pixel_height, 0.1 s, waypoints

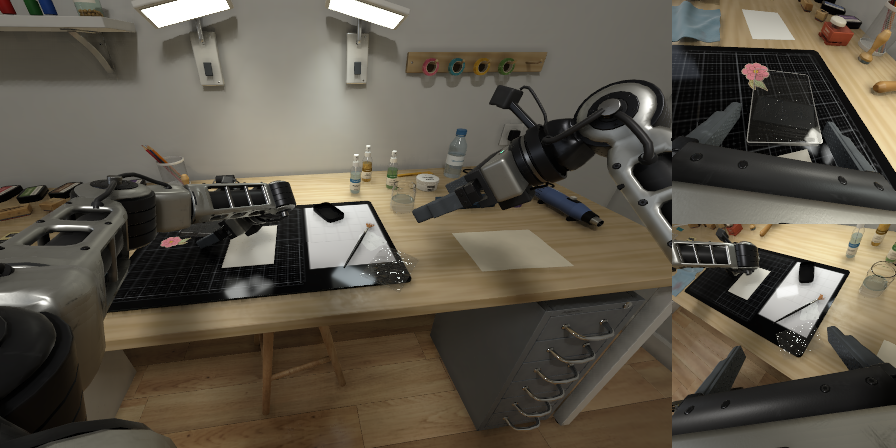R 163 195 390, -57 66 49, 65 0 76, 110. L -294 376 585, -82 53 21, 25 0 97, 110. Camera 397, 0 52 85, 100 0 0

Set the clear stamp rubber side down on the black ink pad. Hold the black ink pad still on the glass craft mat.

R438199201500500501500 L217228022500500499500
